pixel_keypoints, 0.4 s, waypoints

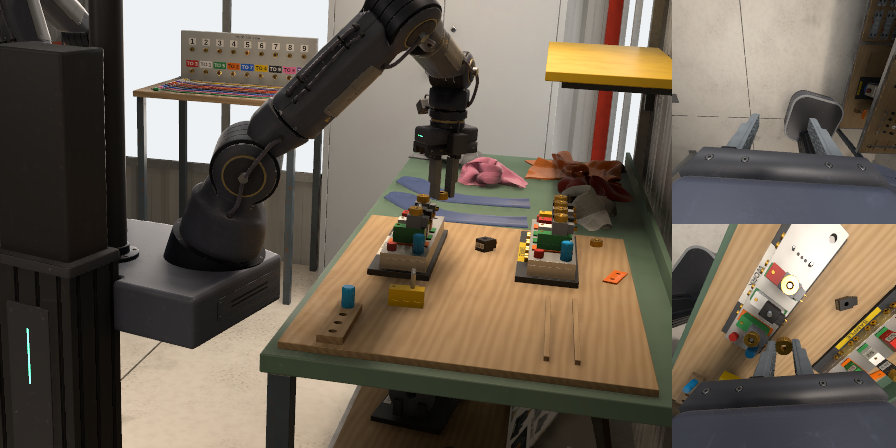R 196 -61 1764, -4 96 27, 87 -10 48, 22. L -524 -176 2006, -5 96 27, 96 12 -25, 70. Base. Camera 562, 4 -96 -27

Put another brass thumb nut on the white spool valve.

R590338511581436509590430514 L250288500 B500500500
